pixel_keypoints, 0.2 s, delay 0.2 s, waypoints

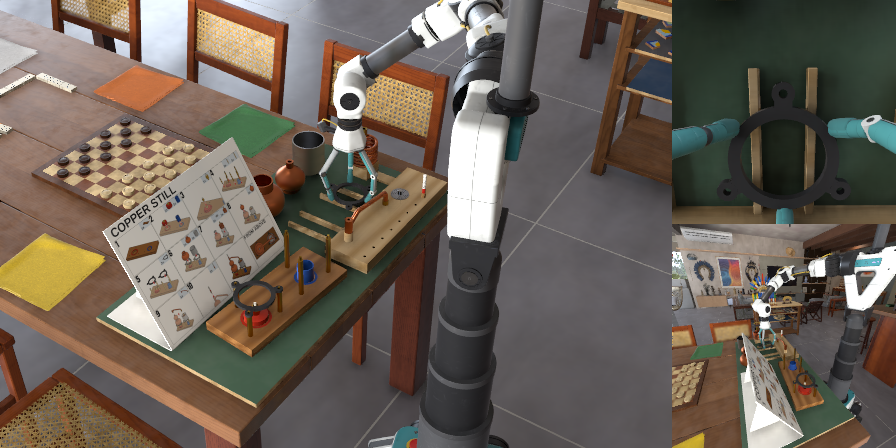R 33 -83 2421, 0 78 63, 90 -28 34, 86, tips 0 -48 199, 41 23 199, -46 28 200. Base. Camera 1496, 0 -78 -63

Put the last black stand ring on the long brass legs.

R505371459488439461521424459t500508499i489494499m511493498 B500500500
